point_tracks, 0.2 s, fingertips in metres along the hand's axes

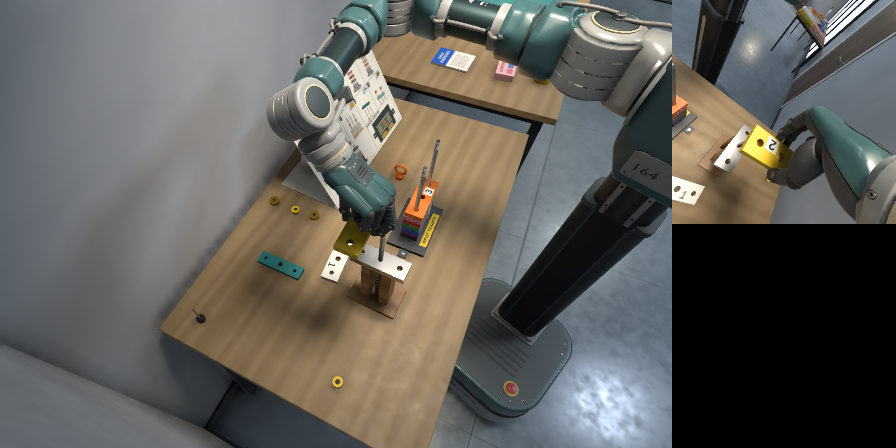R 53 -2 654, 0 65 76, 90 33 -29, 38, tips 15 9 124, 24 62 126, 7 62 126, -9 40 60, -20 38 54. Base. Camera 868, -4 -57 -82
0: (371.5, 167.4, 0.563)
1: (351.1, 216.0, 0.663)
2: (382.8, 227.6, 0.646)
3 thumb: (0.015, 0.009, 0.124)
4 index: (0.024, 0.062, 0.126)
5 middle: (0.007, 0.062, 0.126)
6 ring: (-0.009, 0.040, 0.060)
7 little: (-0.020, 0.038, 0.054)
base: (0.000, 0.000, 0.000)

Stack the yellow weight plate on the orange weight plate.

0: (395.8, 134.0, 0.577)
1: (376.5, 187.7, 0.675)
2: (399.9, 195.5, 0.662)
3 thumb: (0.018, 0.044, 0.117)
4 index: (0.022, 0.049, 0.122)
5 middle: (0.005, 0.046, 0.118)
6 ring: (-0.009, 0.040, 0.061)
7 little: (-0.020, 0.038, 0.055)
